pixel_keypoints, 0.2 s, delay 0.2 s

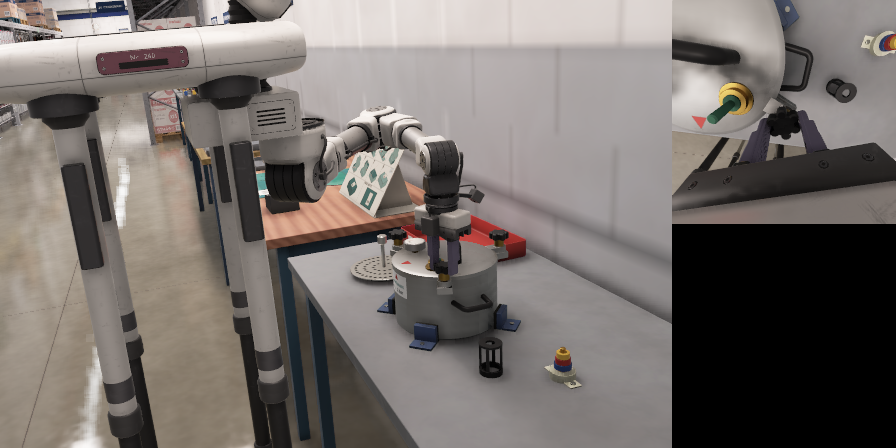R 220 85 1304, 8 95 29, 62 18 -76, 39. Base. Camera 660, -9 -95 -29

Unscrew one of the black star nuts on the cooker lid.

R604477500594562482618559518 B500500500
